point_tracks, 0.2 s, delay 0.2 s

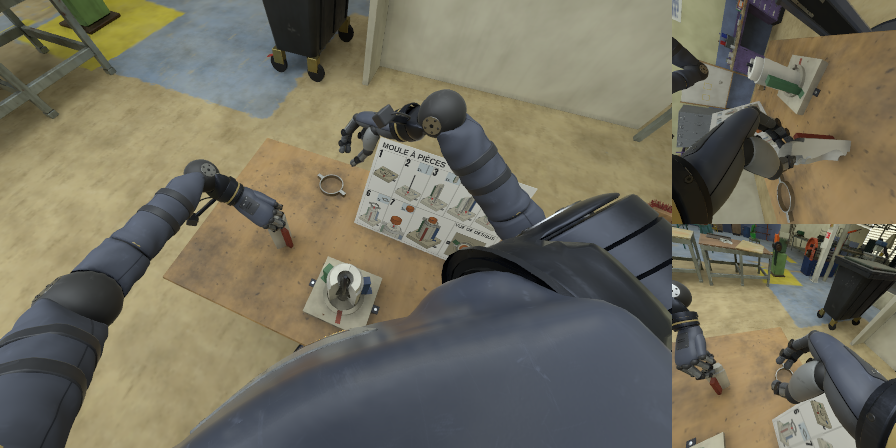R 33 -159 594, -42 53 74, -44 -83 34, 25, tips 15 27 125, 24 67 126, 6 66 125, -10 40 66, -22 39 60. L -172 -10 734, 27 14 95, -77 -56 30, 14, tips 15 -30 124, 24 -60 126, 7 -59 125, -10 -40 62, -21 -39 56. Base. Head -26 62. Camera 801, 0 -47 -88
0: (377.6, 108.5, 0.505)
1: (353.9, 160.6, 0.587)
2: (344.9, 146.1, 0.602)
3: (0.015, 0.027, 0.125)
4: (0.024, 0.067, 0.126)
5: (0.006, 0.066, 0.125)
6: (-0.010, 0.040, 0.066)
7: (-0.022, 0.039, 0.060)
10: (249.0, 212.2, 0.620)
11: (269.7, 216.3, 0.739)
12: (278.1, 223.0, 0.729)
13: (0.015, -0.030, 0.124)
14: (0.024, -0.060, 0.126)
15: (0.007, -0.059, 0.125)
16: (-0.010, -0.040, 0.062)
17: (-0.021, -0.039, 0.056)
base: (0.000, 0.000, 0.000)
head: (-0.462, 1.084)

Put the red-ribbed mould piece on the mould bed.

0: (377.6, 108.5, 0.505)
1: (353.9, 160.7, 0.587)
2: (344.9, 146.1, 0.602)
3: (0.014, 0.027, 0.124)
5: (0.006, 0.067, 0.125)
7: (-0.021, 0.039, 0.059)
10: (248.9, 211.6, 0.618)
11: (271.4, 217.2, 0.735)
12: (276.4, 221.1, 0.729)
13: (0.017, -0.052, 0.116)
14: (0.022, -0.048, 0.121)
15: (0.006, -0.049, 0.121)
16: (-0.010, -0.041, 0.058)
17: (-0.021, -0.039, 0.054)
head: (-0.461, 1.082)
